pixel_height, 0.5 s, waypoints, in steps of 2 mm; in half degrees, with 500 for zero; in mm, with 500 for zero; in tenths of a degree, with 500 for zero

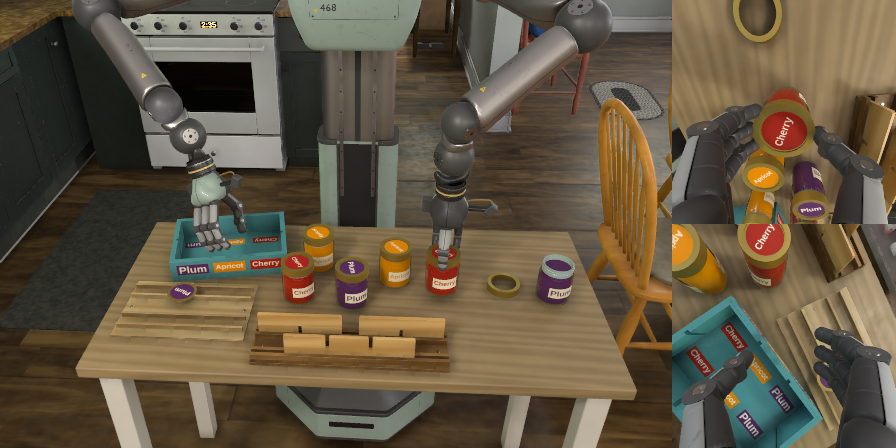R -249 775 1140, 31 91 -27, -43 -12 -89, 71, tips 0 -45 145, 23 43 147, 0 43 147, -23 43 147. L 220 783 1079, 1 100 4, -24 4 -97, 64, tips 0 41 144, 23 -33 146, 0 -41 147, -23 -35 147. Base. Camera 1703, -1 55 84, 100 2 0

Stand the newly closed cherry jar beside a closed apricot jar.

R181262449523493536500i500500500m500500500r500500500 L443263449500489500487t500501500i500501500m500501500r500501500 B500500500
